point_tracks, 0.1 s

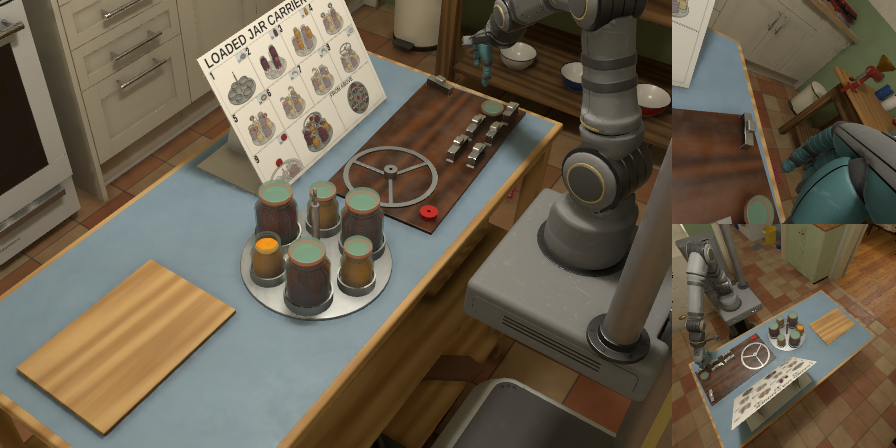R 290 -306 1577, -1 73 69, -9 -68 72, 40, tips 13 3 104, 12 75 106, 5 37 62. Base. Camera 1816, 0 -73 -69
0: (488.7, 15.1, 1.494)
1: (483.6, 78.1, 1.555)
2: (476.9, 61.6, 1.599)
3: (0.013, 0.003, 0.104)
4: (0.012, 0.075, 0.106)
5: (0.005, 0.037, 0.062)
base: (0.000, 0.000, 0.000)

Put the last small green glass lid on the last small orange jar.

0: (500.0, 29.3, 1.559)
1: (493.4, 89.2, 1.619)
2: (489.2, 73.0, 1.663)
